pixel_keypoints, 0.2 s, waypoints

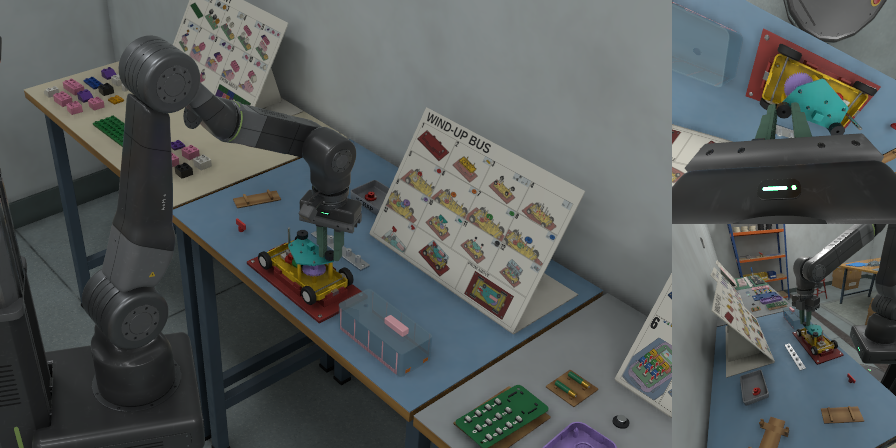R -11 55 1837, 0 82 57, -92 -23 32, 21. Base. Camera 1980, 0 -82 -57

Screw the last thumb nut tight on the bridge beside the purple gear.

R493464500497543500490536500 B500500500
